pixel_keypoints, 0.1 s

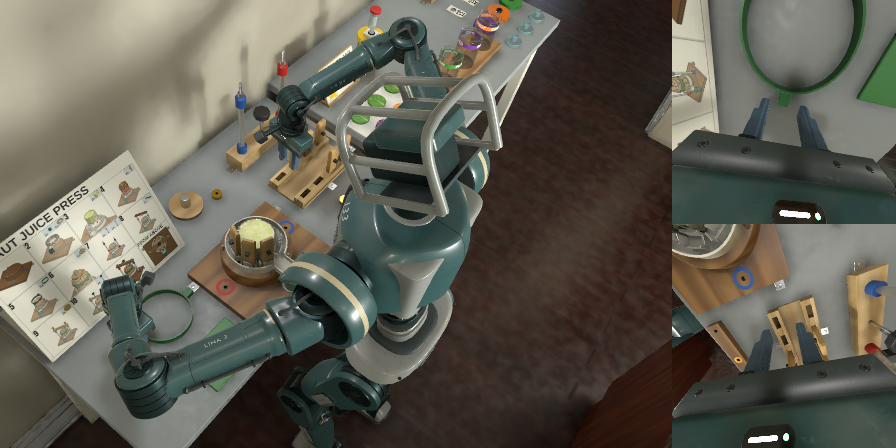R -121 -165 1571, -11 55 83, -71 -62 32, 34. L -463 253 1404, -12 55 83, 79 55 -26, 39. Base. Camera 1395, 11 -56 -82

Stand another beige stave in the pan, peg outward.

R459337530465393529449375527 L291628500 B500500500
